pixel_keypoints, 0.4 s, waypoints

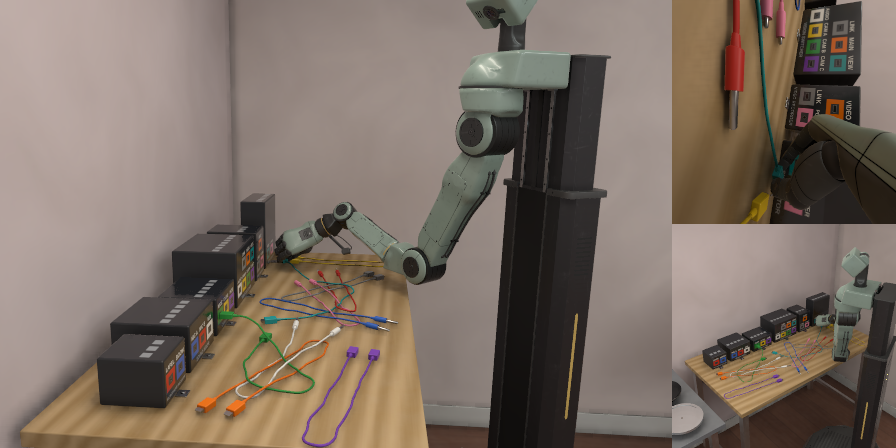R -169 113 1892, -50 47 73, -78 12 -61, 6, tips 20 38 148, 21 73 151, 8 53 86, -13 48 76. Base. Camera 525, 1 -98 -20

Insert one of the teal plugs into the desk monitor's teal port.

R467518498452542496449543500t501506498i501492498m500500495r500501496 B500500500
